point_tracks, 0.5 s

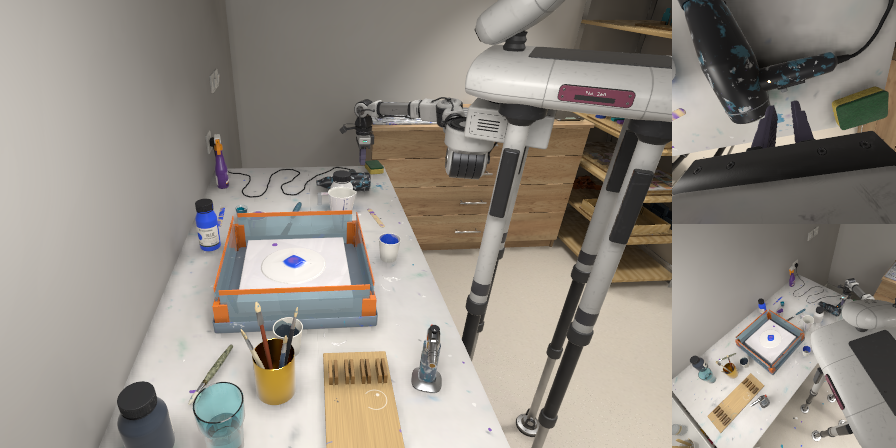R 112 -269 1868, -1 87 49, -7 -49 87, 21. Base. Camera 797, 1 -87 -50
0: (362.4, 132.6, 1.809)
1: (361.9, 161.8, 1.851)
2: (360.7, 158.2, 1.886)
base: (0.000, 0.000, 0.000)

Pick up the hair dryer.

0: (362.7, 132.1, 1.803)
1: (361.9, 163.1, 1.827)
2: (359.6, 156.1, 1.897)
